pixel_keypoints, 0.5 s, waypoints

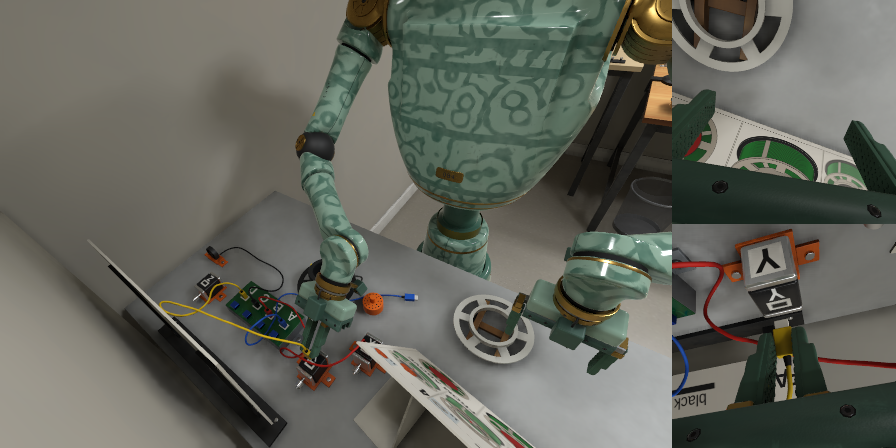R -51 248 633, -32 94 15, 78 35 -52, 15. L 353 200 523, 13 72 68, 79 34 -51, 110. Base. Camera 697, -13 -72 -68

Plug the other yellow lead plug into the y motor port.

R492604503469680498477688510 L740620500 B500500500
